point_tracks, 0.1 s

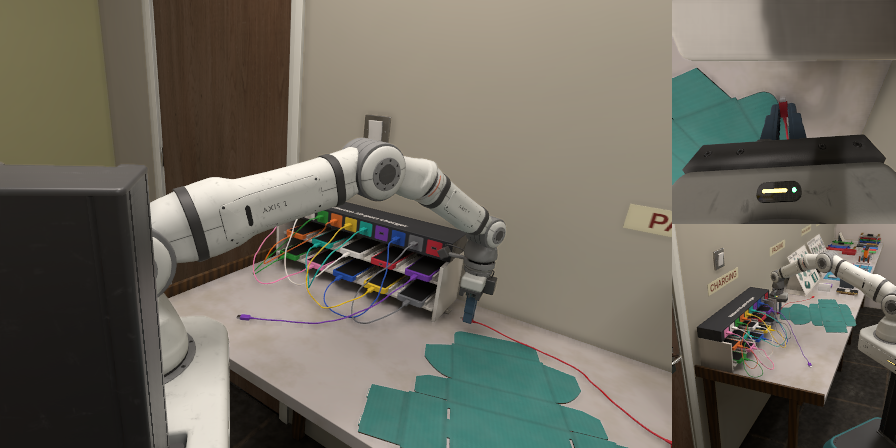R 327 227 972, -7 95 31, 51 -23 83, 11. Base. Camera 537, 7 -95 -31
0: (476.5, 270.6, 0.935)
1: (466.3, 317.8, 0.959)
2: (469.2, 312.6, 0.984)
base: (0.000, 0.000, 0.000)

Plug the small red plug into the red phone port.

0: (485.4, 249.9, 0.907)
1: (474.8, 298.0, 0.936)
2: (477.2, 295.0, 0.952)
